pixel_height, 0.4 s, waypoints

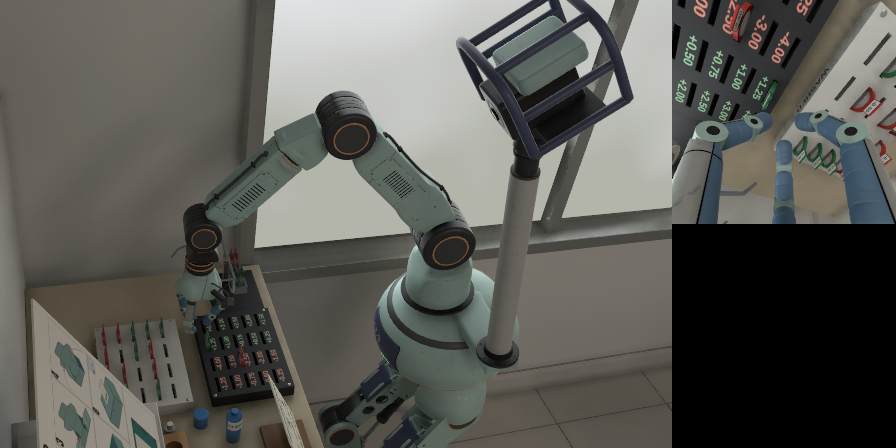R -141 1284 1313, -2 100 -2, -95 -3 -30, 27, tips 0 -22 146, 18 11 146, -19 11 146. Base. Camera 1383, 8 60 80, 99 -12 0

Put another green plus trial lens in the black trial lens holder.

R163311093501500498501t500500500i500500500m500500500 B500500500
